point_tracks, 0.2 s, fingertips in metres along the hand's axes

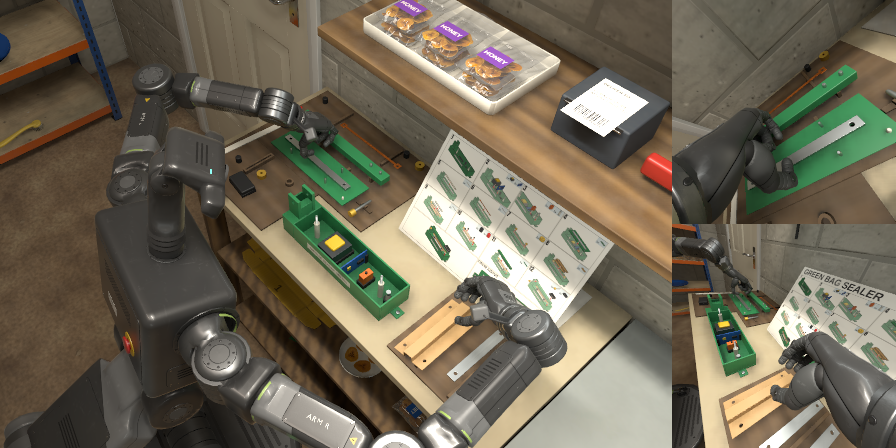R 241 160 1226, -46 37 81, 17 -86 48, 35, tips 15 22 124, 21 72 125, 4 72 125, -12 73 122, -28 74 109. L -44 -186 1628, 1 63 78, -76 51 -40, 19, tips 17 -23 106, 17 -70 107, 6 -44 74, -10 -40 66, -21 -39 60. Base. Camera 2000, 0 -63 -77
0: (502.0, 288.5, 1.129)
1: (459.0, 319.4, 1.213)
2: (461.1, 293.1, 1.239)
3 thumb: (0.015, 0.022, 0.124)
4 index: (0.021, 0.072, 0.125)
5 middle: (0.004, 0.072, 0.125)
6 ring: (-0.012, 0.073, 0.122)
7 little: (-0.028, 0.074, 0.109)
10: (316.2, 114.5, 1.534)
11: (311.8, 153.9, 1.620)
12: (323.5, 146.8, 1.635)
13 thumb: (0.017, -0.023, 0.106)
14 index: (0.017, -0.070, 0.107)
15 middle: (0.006, -0.044, 0.074)
16 ring: (-0.010, -0.040, 0.066)
17 little: (-0.021, -0.039, 0.060)
base: (0.000, 0.000, 0.000)

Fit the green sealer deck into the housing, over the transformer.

0: (501.9, 288.6, 1.129)
1: (458.9, 319.5, 1.213)
2: (461.0, 293.1, 1.239)
10: (315.8, 118.5, 1.542)
11: (311.4, 157.5, 1.627)
12: (323.2, 150.4, 1.643)
14 index: (0.017, -0.071, 0.108)
15 middle: (0.007, -0.044, 0.074)
16 ring: (-0.010, -0.040, 0.065)
17 little: (-0.021, -0.040, 0.060)
